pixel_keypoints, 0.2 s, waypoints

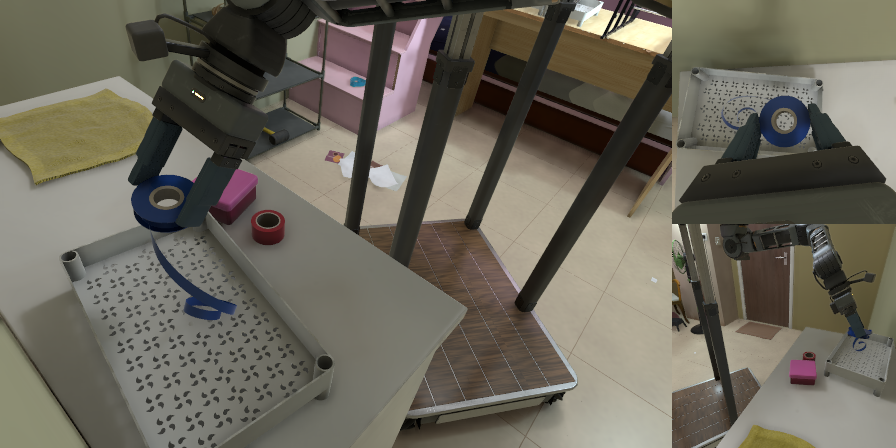R -173 -31 452, -52 82 24, -76 -57 30, 66. Camera 456, 10 -74 -66

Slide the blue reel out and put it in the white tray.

R385299500358487502308423499
